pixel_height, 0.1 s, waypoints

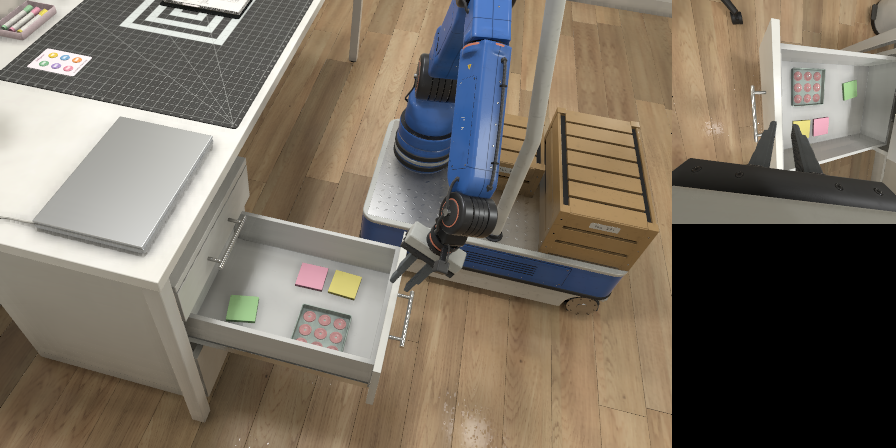R 208 1035 725, -33 94 7, -86 -33 39, 28. Camera 1247, 4 76 65, 100 -5 0

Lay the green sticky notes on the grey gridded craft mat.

R382278210496510501500
